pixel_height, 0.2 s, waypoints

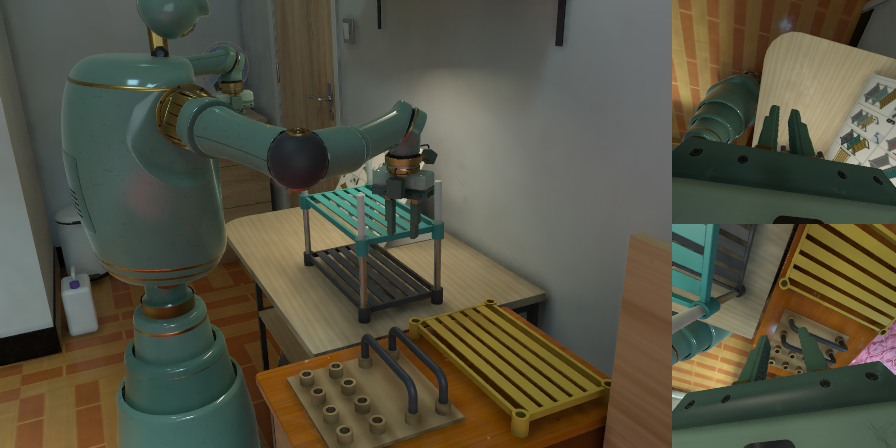R 111 457 1161, -2 100 -2, 87 1 -50, 38. L -315 403 1875, 1 100 0, 92 -1 39, 14. Base. Camera 714, -2 35 94, 100 5 0

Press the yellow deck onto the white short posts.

R411245231500482499500 L236132311 B500500500
